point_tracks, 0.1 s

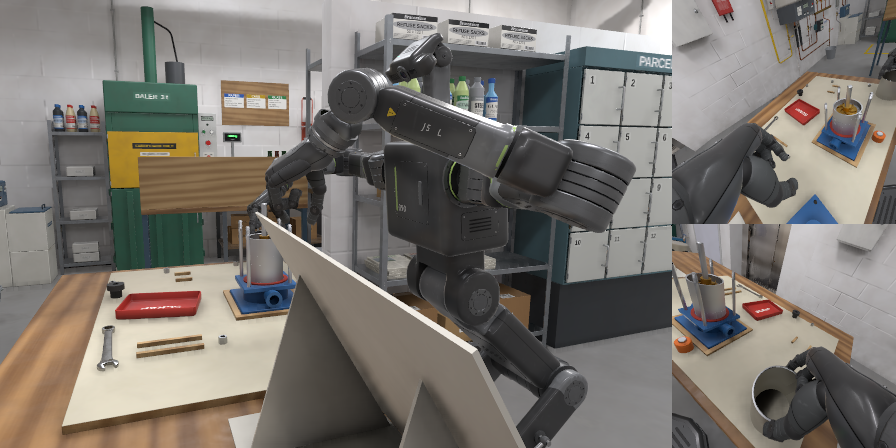R -187 29 1303, 17 98 -13, -80 6 -59, 53, tips 14 2 125, 15 94 126, 6 45 63, -10 42 56, -22 42 51. L -61 -13 757, 5 87 48, 99 3 -15, 15, tips 15 -25 124, 15 -69 126, 6 -43 74, -10 -40 66, -21 -39 60. Base. Camera 343, 1 -99 -16
0: (260.1, 191.2, 1.319)
1: (278.4, 232.5, 1.324)
2: (254.7, 234.5, 1.281)
3: (0.014, 0.002, 0.125)
4: (0.015, 0.094, 0.126)
5: (0.006, 0.045, 0.063)
6: (-0.010, 0.042, 0.056)
7: (-0.022, 0.042, 0.051)
10: (290.2, 143.3, 0.699)
11: (307.9, 215.5, 0.755)
12: (286.3, 214.8, 0.760)
13: (0.015, -0.025, 0.124)
14: (0.015, -0.069, 0.126)
15: (0.006, -0.043, 0.074)
16: (-0.010, -0.040, 0.066)
17: (-0.021, -0.039, 0.060)
base: (0.000, 0.000, 0.000)

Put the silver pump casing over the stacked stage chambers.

0: (260.0, 183.0, 1.314)
1: (275.8, 224.7, 1.314)
2: (256.8, 225.9, 1.280)
3: (0.016, 0.020, 0.125)
4: (0.015, 0.080, 0.128)
7: (-0.021, 0.041, 0.052)
13: (0.014, -0.025, 0.124)
